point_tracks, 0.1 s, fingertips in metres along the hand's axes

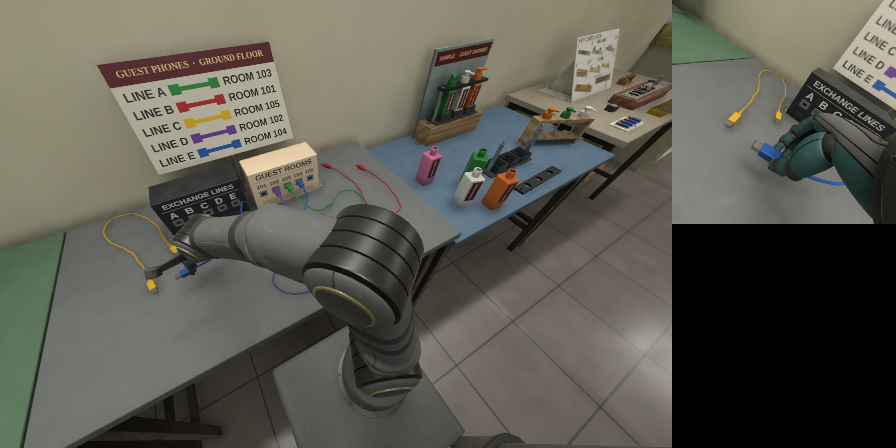R -339 102 574, -24 76 61, -57 -62 55, 9, tips 12 29 104, 18 52 105, 3 49 105. Base. Camera 579, 0 -66 -75
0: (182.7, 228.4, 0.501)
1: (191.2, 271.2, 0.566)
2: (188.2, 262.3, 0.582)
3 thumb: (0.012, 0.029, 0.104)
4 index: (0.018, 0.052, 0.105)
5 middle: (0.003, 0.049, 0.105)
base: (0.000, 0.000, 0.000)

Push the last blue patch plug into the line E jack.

0: (192.4, 221.7, 0.511)
1: (197.6, 260.9, 0.582)
2: (197.4, 254.3, 0.595)
3 thumb: (0.014, 0.040, 0.101)
4 index: (0.017, 0.043, 0.103)
5 middle: (0.004, 0.046, 0.103)
